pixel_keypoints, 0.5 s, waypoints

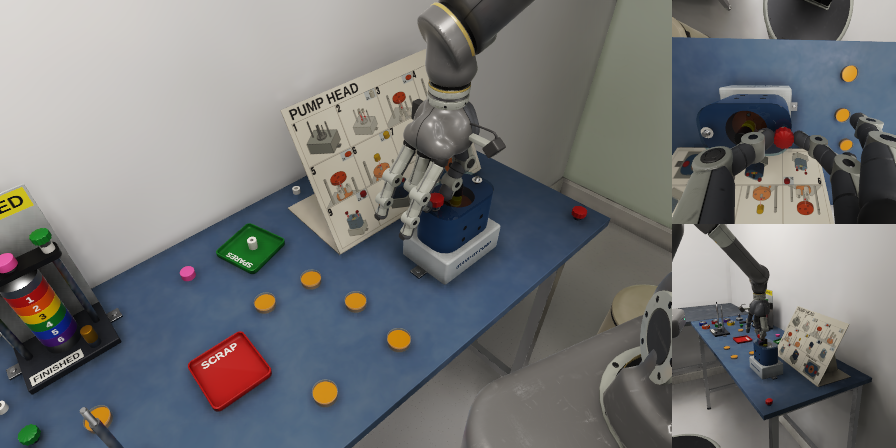R 169 -48 819, 4 75 66, -80 42 -42, 23, tips 0 -25 176, 30 95 177, 0 22 178, -30 94 176. Base. Camera 703, -7 -73 -68

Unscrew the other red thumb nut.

R607365498613453494584461505t500496500i500502499m500506500r500502499 B500500500
